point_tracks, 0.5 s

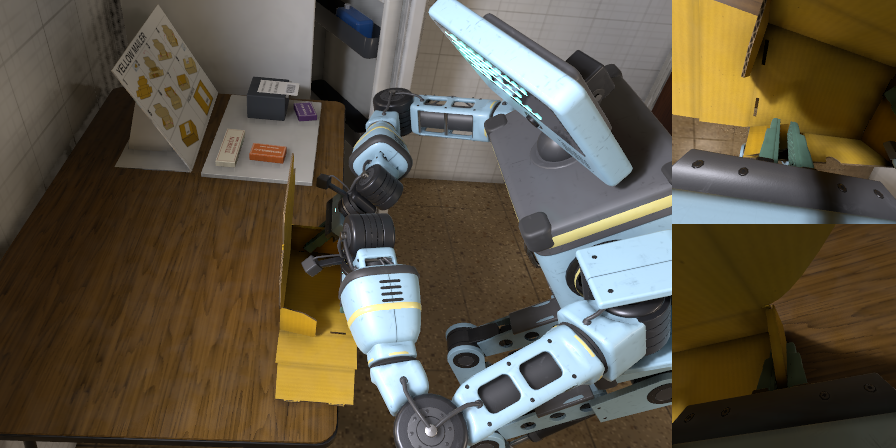R -55 42 1172, -68 55 49, 2 -65 76, 9. L 19 149 1027, -16 63 76, 3 -76 64, 12. Base. Camera 1577, 8 -75 -65
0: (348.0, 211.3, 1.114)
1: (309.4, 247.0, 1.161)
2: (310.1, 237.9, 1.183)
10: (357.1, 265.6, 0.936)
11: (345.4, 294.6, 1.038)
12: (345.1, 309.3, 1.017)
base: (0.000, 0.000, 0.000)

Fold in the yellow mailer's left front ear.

0: (348.0, 211.5, 1.113)
1: (309.3, 246.4, 1.162)
2: (310.0, 238.6, 1.181)
10: (357.8, 257.3, 0.924)
11: (346.1, 279.2, 1.038)
12: (345.3, 311.2, 0.993)
